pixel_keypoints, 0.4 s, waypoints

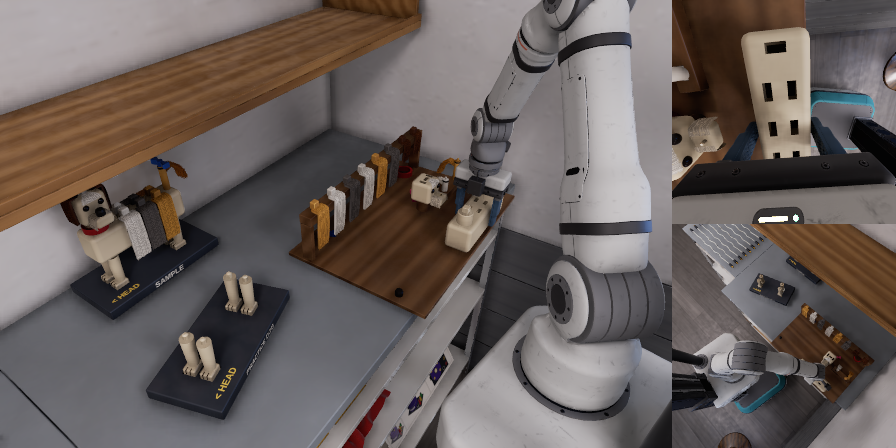R 323 -22 1114, 2 80 59, 81 33 -48, 70. Base. Camera 699, -2 -80 -60

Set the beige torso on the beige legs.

R646417500624478495651492505
